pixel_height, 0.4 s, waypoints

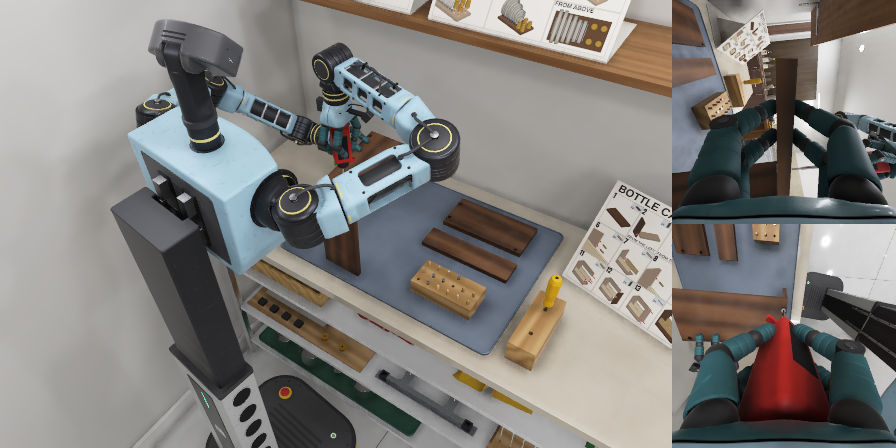R -53 837 1091, 1 100 0, -54 0 -84, 15, tips 20 -15 128, 19 16 129, -19 18 130, -19 -18 130. L -4 990 1281, 81 -7 -58, -11 -99 -4, 9, tips 18 13 130, 19 -12 130, -19 -12 130, -19 12 130. Base. Camera 1291, -6 71 71, 100 8 0

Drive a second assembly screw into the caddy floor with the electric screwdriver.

R340146455500500500485t499528483i500457465m500455466r500545466 L362147302499500500491t500470481i500544463m500544461r500457463 B500500500
